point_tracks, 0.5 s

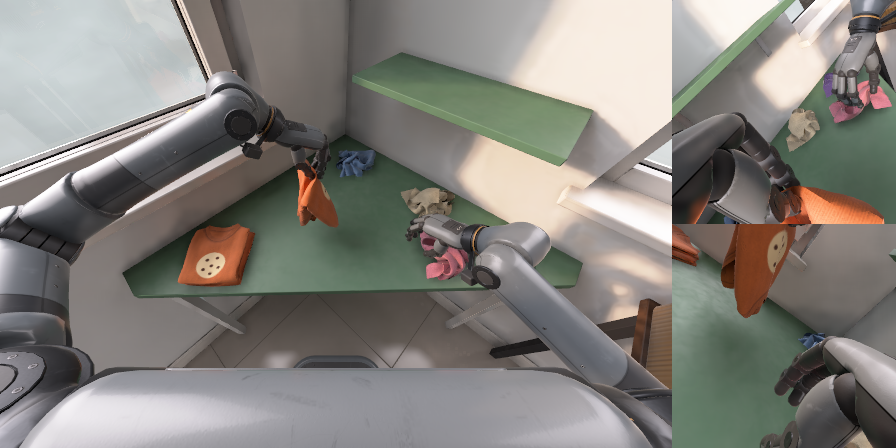R 221 53 589, -12 44 89, -56 -77 31, 39, tips 17 19 124, 26 75 125, 6 75 125, -15 75 121. L -45 -122 530, 13 55 83, -93 36 -9, 0, tips 16 -34 124, 24 -50 125, 6 -51 125, -13 -48 121. Base. Head 0 54. Camera 1402, 0 -58 -81
0: (444.3, 223.1, 0.483)
1: (426.9, 252.4, 0.580)
2: (411.5, 234.5, 0.599)
3: (0.017, 0.019, 0.124)
4: (0.026, 0.075, 0.125)
5: (0.006, 0.075, 0.125)
6: (-0.015, 0.075, 0.121)
10: (303.7, 125.6, 0.431)
11: (312.0, 173.0, 0.529)
12: (319.9, 170.2, 0.531)
13: (0.016, -0.034, 0.124)
14: (0.024, -0.050, 0.125)
15: (0.006, -0.051, 0.125)
16: (-0.013, -0.048, 0.121)
base: (0.000, 0.000, 0.000)
head: (0.000, 0.949)

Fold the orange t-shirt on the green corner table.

0: (444.5, 223.3, 0.482)
1: (427.0, 252.6, 0.580)
2: (411.6, 234.6, 0.598)
3: (0.017, 0.018, 0.124)
4: (0.026, 0.075, 0.124)
10: (303.7, 125.7, 0.430)
11: (311.9, 173.1, 0.528)
12: (319.8, 170.3, 0.530)
13: (0.021, -0.066, 0.110)
14: (0.022, -0.031, 0.116)
15: (0.006, -0.040, 0.119)
16: (-0.012, -0.047, 0.121)
base: (-0.096, 0.000, 0.002)
